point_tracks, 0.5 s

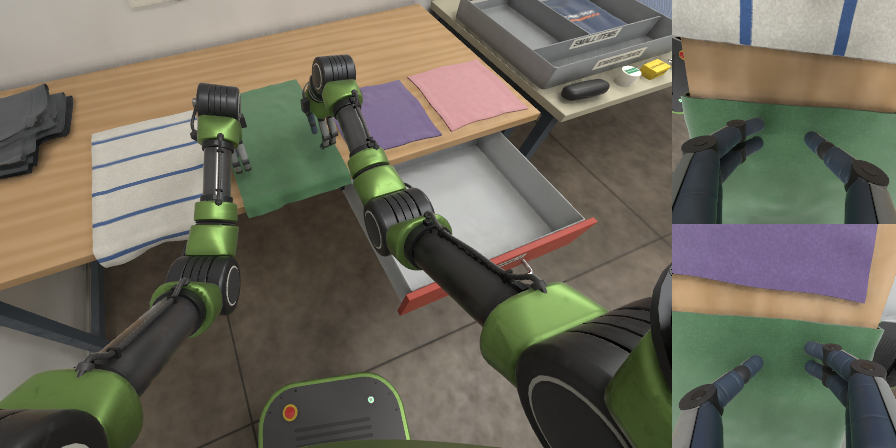R -43 -244 887, 0 52 85, 54 72 -44, 44, tips 0 -31 146, 12 30 147, -12 30 147. L -253 -170 846, 0 52 85, -38 -79 48, 43, tips 0 31 146, 12 -29 146, -12 -30 147. Base. Head -8 58. Camera 1468, 0 -53 -85
0: (317.4, 97.9, 0.785)
1: (313.4, 128.1, 0.901)
2: (325.4, 142.0, 0.873)
3: (0.000, -0.031, 0.146)
4: (0.012, 0.030, 0.147)
5: (-0.012, 0.030, 0.147)
10: (226.0, 122.7, 0.743)
11: (236.3, 150.4, 0.861)
12: (242.0, 167.0, 0.830)
13: (0.000, 0.031, 0.146)
14: (0.012, -0.029, 0.146)
15: (-0.012, -0.030, 0.147)
base: (0.000, 0.000, 0.000)
head: (-0.140, 1.012)

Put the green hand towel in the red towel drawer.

0: (316.0, 99.0, 0.795)
1: (312.3, 128.9, 0.911)
2: (324.1, 142.7, 0.883)
3: (0.000, -0.032, 0.146)
10: (226.3, 124.0, 0.747)
11: (236.6, 151.5, 0.864)
12: (242.2, 168.0, 0.834)
13: (0.000, 0.032, 0.146)
15: (-0.012, -0.029, 0.147)
base: (0.000, 0.000, -0.001)
